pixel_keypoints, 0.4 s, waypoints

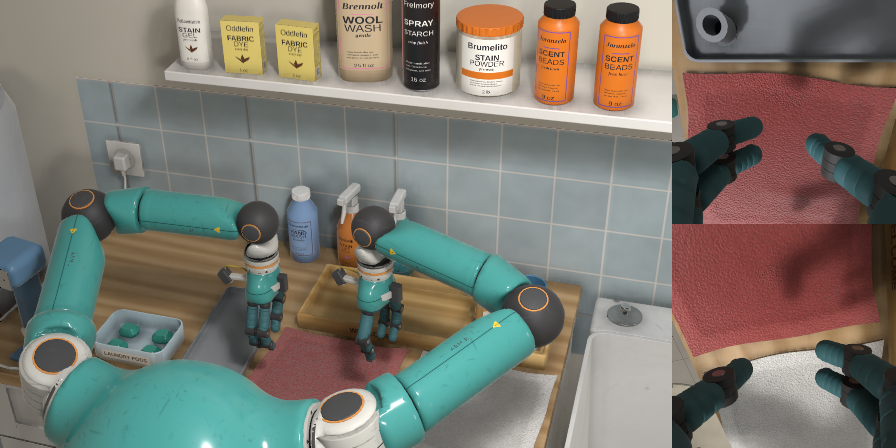R 74 205 1807, 6 85 53, 48 -49 73, 46, tips 0 -32 145, 12 31 147, -12 31 147. L -118 195 1865, 5 84 54, 33 -52 79, 31, tips 0 25 146, 12 -23 146, -12 -24 147. Base. Camera 1258, -5 -84 -54

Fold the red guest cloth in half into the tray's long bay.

R529607504525709502537672507t500500500i500501500m500501499 L427579500439647501427675499t500501500i500500500m500501500 B500500500
